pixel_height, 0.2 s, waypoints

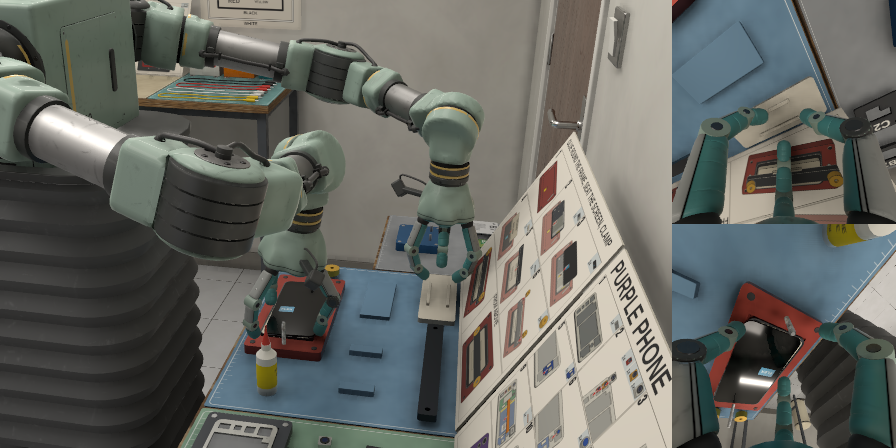R -70 546 925, -17 99 3, -97 -17 17, 91, tips 0 -56 146, 45 26 146, -45 26 146. L 176 535 1064, 0 100 0, 16 0 99, 42, tips 0 29 146, 25 -15 146, -25 -15 146. Base. Camera 583, 1 40 92, 100 -2 0

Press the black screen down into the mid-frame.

R276318034500500503484t500518499i499500500m500500500 L440267049500500500501t500500500i500500500m500500500 B500500500
